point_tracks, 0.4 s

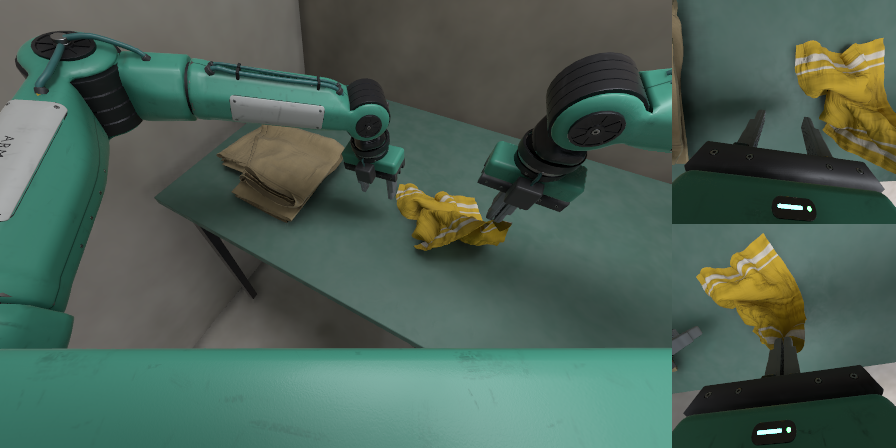R 272 -19 455, 5 50 87, 87 41 -29, 2. L 94 -78 604, 23 50 84, 85 32 -42, 54. Base. Head 0 55. Camera 1348, 0 -57 -82
0: (538.3, 162.6, 0.351)
1: (489.2, 209.3, 0.458)
2: (502.6, 214.4, 0.452)
10: (370.6, 149.4, 0.504)
11: (392.7, 192.7, 0.588)
12: (362.4, 184.0, 0.620)
base: (0.000, 0.000, 0.000)
head: (-0.001, 0.960)

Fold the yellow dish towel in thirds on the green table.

0: (546.3, 168.5, 0.353)
1: (494.1, 213.4, 0.460)
2: (506.3, 218.3, 0.454)
10: (374.8, 153.0, 0.498)
11: (395.7, 196.5, 0.583)
12: (365.0, 187.3, 0.614)
head: (-0.001, 0.961)
